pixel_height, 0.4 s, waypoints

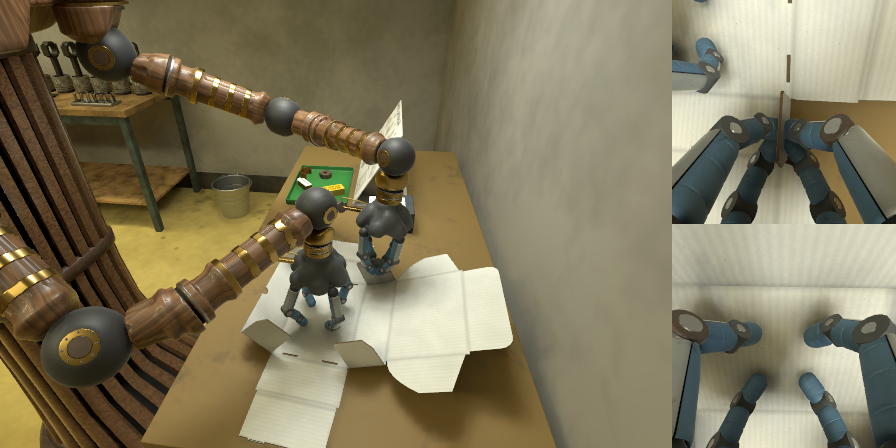R -42 640 600, -1 100 -1, 84 1 54, 62, tips 0 -43 177, 40 1 176, -1 38 176, -40 0 176. L 98 588 703, -10 99 -11, -54 4 84, 3, tips 0 11 178, 12 -1 178, 1 -12 178, -11 0 178. Base. Camera 659, 0 55 84, 100 1 0

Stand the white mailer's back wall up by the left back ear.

R319315003500500499511t500497502i506499502m501507503r494500502 L358263069493501476497t500484490i477502483m498525483r524499483 B500500500
